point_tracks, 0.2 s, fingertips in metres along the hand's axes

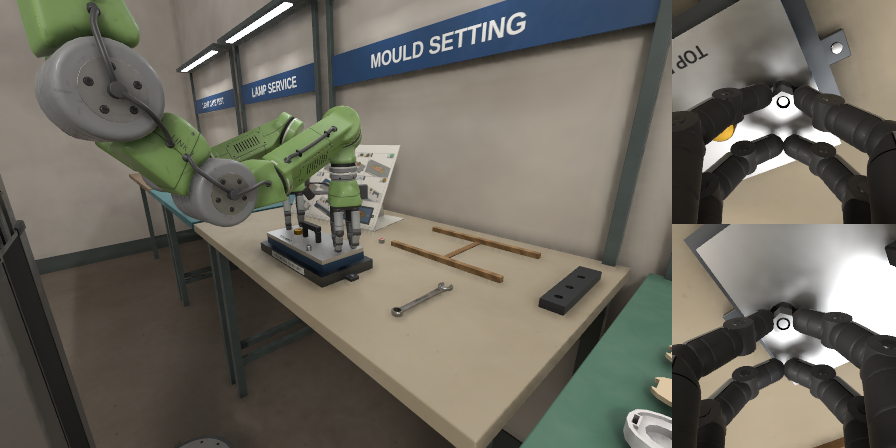R 21 45 734, 3 96 29, -15 -28 95, 10, tips 18 -13 147, 18 13 146, -18 7 145, -18 -7 144. L -118 -3 905, 3 96 29, -18 -28 94, 12, tips 18 13 147, 18 -15 147, -18 -8 144, -18 8 144. Base. Camera 325, -3 -96 -29
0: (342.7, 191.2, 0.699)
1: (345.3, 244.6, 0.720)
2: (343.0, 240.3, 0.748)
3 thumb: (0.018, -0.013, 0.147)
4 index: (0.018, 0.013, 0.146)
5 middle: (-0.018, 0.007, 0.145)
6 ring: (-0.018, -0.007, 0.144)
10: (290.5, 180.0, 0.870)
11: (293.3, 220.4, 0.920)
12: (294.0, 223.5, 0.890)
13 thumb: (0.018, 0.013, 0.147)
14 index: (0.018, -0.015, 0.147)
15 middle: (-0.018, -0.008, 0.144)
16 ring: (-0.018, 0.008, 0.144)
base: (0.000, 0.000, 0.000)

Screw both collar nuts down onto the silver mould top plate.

0: (342.4, 192.3, 0.691)
1: (342.4, 245.5, 0.717)
2: (345.2, 242.5, 0.735)
3 thumb: (0.018, -0.007, 0.145)
4 index: (0.018, 0.008, 0.144)
5 middle: (-0.018, 0.005, 0.144)
6 ring: (-0.018, -0.006, 0.144)
10: (289.8, 179.6, 0.875)
11: (290.7, 219.8, 0.925)
12: (295.2, 222.9, 0.894)
13 thumb: (0.018, 0.015, 0.147)
14 index: (0.018, -0.018, 0.147)
15 middle: (-0.018, -0.011, 0.144)
16 ring: (-0.018, 0.010, 0.144)
